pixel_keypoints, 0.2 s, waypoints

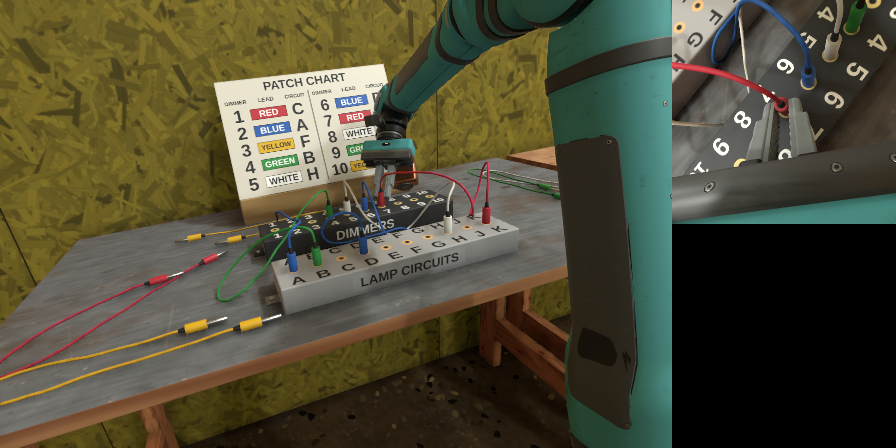R 101 -67 798, -17 95 -27, -91 -5 41, 12. Camera 312, -11 -92 -36

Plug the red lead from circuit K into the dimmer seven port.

R553390503550463508541463502
